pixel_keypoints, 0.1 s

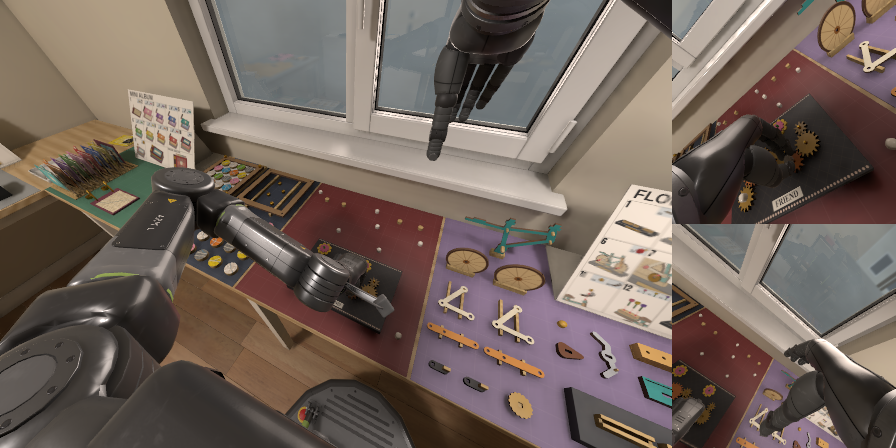R 141 -129 304, 3 67 74, 40 -69 61, 96, tips 15 -12 123, 21 106 124, 4 106 125, -13 107 122, -28 104 102. L 44 159 559, 3 67 74, -46 66 -59, 6, tips 15 -35 124, 24 -56 125, 6 -57 125, -10 -42 59, -22 -40 53. Camera 574, -3 -67 -74

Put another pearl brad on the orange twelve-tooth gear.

R641174501 L518555510514599512517590504t500493498i499503499m500503499r500500500l500500501
